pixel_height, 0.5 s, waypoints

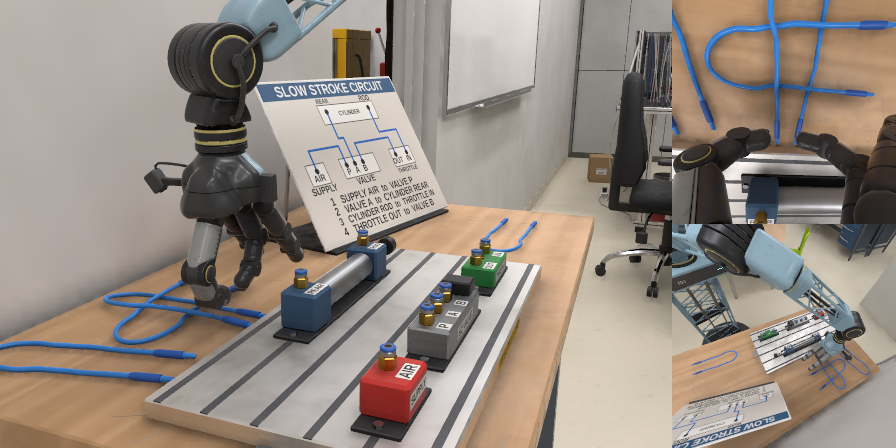R -126 283 782, 3 100 5, 35 -5 93, 30, tips 0 -28 158, 30 125 157, 0 25 160, -30 125 157. Base. Camera 319, 0 24 97, 100 0 0

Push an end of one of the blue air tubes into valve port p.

R232297031500499501489t500505500i500500500m500494500r500500500
